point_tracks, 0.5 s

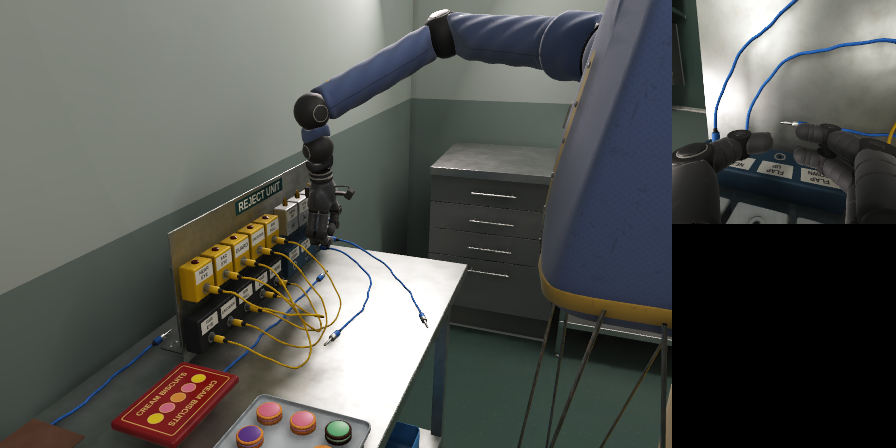R -22 39 1541, 9 87 49, -37 49 -79, 24, tips 0 -24 159, 15 22 160, -15 23 160. Base. Camera 689, -2 -94 -35
0: (322.7, 198.3, 1.482)
1: (330.0, 233.2, 1.558)
2: (323.8, 241.4, 1.523)
3: (0.000, -0.024, 0.159)
4: (0.015, 0.022, 0.160)
5: (-0.015, 0.023, 0.160)
base: (0.000, 0.000, 0.000)

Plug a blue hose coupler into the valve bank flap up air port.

0: (306.9, 228.9, 1.445)
1: (316.1, 262.0, 1.525)
2: (309.4, 271.5, 1.491)
4: (0.015, 0.023, 0.160)
5: (-0.015, 0.024, 0.160)
